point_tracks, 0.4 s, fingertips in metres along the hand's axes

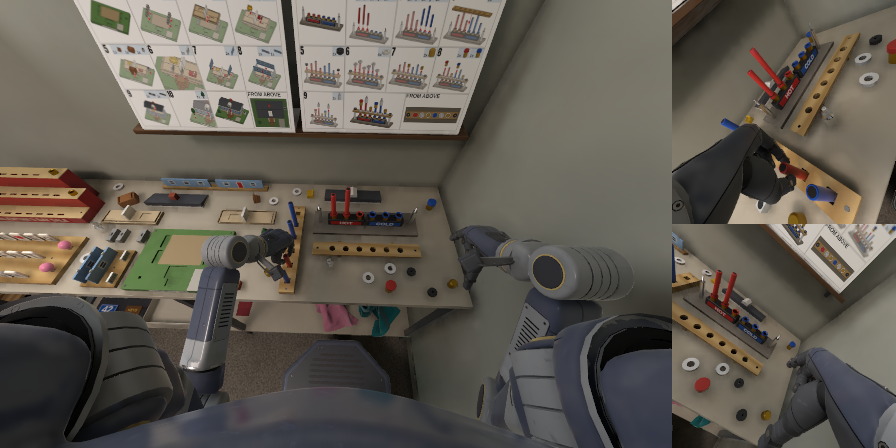R 283 80 510, 0 56 83, 3 -83 56, 72, tips 15 -12 123, 15 106 124, 6 43 74, -10 40 67, -22 39 60. L -151 99 675, -1 56 83, -53 70 -48, 5, tips 15 -32 124, 16 -60 126, 6 -43 74, -10 -40 66, -21 -40 59. Base. Camera 700, 0 -56 -83
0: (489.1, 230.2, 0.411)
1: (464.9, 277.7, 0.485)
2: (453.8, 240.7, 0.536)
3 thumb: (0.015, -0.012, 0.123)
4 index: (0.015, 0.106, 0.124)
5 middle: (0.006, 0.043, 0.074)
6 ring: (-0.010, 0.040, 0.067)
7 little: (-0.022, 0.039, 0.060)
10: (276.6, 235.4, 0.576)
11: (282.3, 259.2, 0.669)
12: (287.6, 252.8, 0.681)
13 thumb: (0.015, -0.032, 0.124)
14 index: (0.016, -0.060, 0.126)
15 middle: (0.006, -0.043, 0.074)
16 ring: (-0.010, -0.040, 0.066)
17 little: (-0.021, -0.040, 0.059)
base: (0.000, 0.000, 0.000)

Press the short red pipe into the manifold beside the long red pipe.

0: (489.2, 230.3, 0.411)
1: (464.9, 277.8, 0.485)
2: (453.8, 240.9, 0.536)
4 index: (0.016, 0.106, 0.124)
6 ring: (-0.010, 0.040, 0.066)
7 little: (-0.021, 0.039, 0.060)
10: (275.2, 229.4, 0.553)
11: (281.9, 254.1, 0.648)
12: (286.3, 248.9, 0.658)
13 thumb: (0.017, -0.049, 0.119)
14 index: (0.019, -0.044, 0.120)
15 middle: (0.006, -0.043, 0.069)
16 ring: (-0.010, -0.040, 0.061)
17 little: (-0.020, -0.040, 0.055)
